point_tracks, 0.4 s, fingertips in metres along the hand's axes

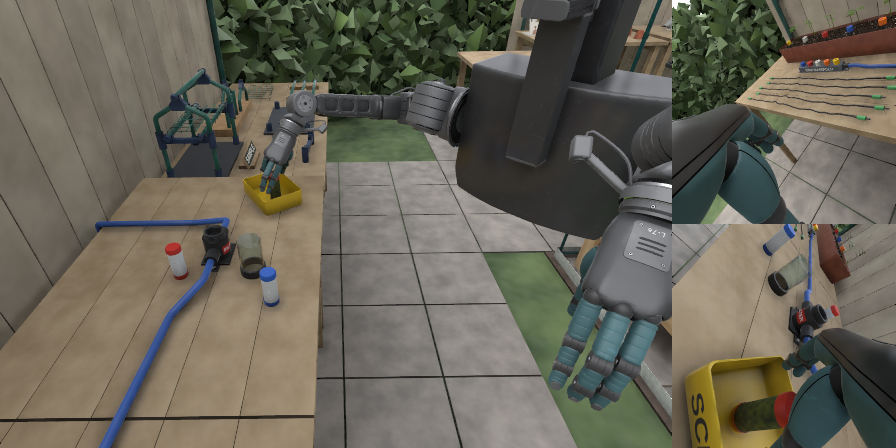R -176 -128 1132, -33 72 61, -29 54 -79, 96, tips 15 -11 123, 24 104 125, 7 105 125, -10 40 66. L 241 119 402, -11 83 55, 54 -41 74, 96, tips 15 12 123, 21 -106 124, 4 -106 125, -13 -107 122. Camera 614, -1 -82 -57
0: (283.8, 143.0, 1.058)
1: (281.5, 169.5, 1.178)
2: (264.9, 187.8, 1.086)
3 thumb: (0.015, -0.011, 0.123)
4 index: (0.024, 0.104, 0.125)
5 middle: (0.007, 0.105, 0.125)
6 ring: (-0.010, 0.040, 0.066)
10: (632.8, 245.7, 0.337)
11: (575.9, 307.3, 0.445)
12: (565.1, 379.8, 0.360)
13 thumb: (0.015, 0.012, 0.123)
14 index: (0.021, -0.106, 0.124)
15 middle: (0.004, -0.106, 0.125)
16 ring: (-0.013, -0.107, 0.122)

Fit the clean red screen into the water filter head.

0: (284.1, 137.1, 1.049)
1: (281.8, 164.4, 1.168)
2: (265.0, 182.5, 1.077)
3 thumb: (0.015, -0.010, 0.124)
6 ring: (-0.010, 0.040, 0.065)
10: (632.6, 245.5, 0.337)
11: (575.6, 307.1, 0.445)
12: (565.0, 379.6, 0.360)
